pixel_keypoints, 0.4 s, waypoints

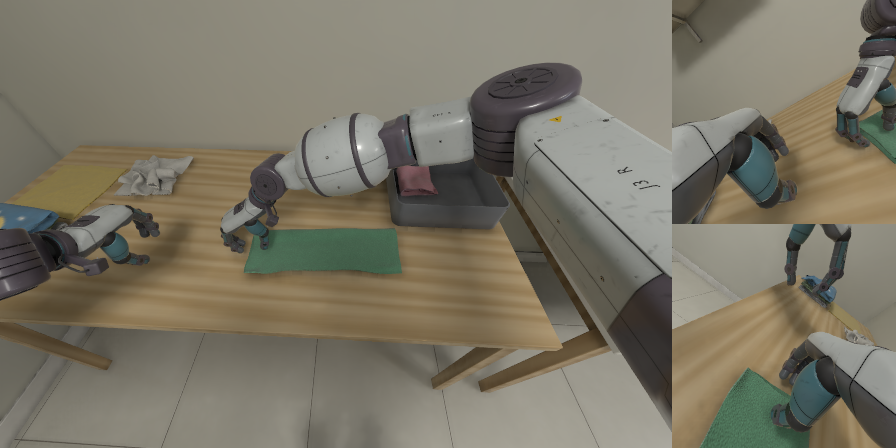R -240 60 717, 5 65 76, -100 5 2, 45, tips 21 25 153, 30 91 155, 6 91 154. L -437 47 582, -1 44 90, 9 89 -44, 44, tips 21 -26 153, 30 -90 155, 6 -91 154. Base. Head 0 49. Camera 1395, 0 -66 -75

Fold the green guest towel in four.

R402493514426532511408535512t500500500i500500500 L268494501307551498314508503t500500500m500500500 B500500500
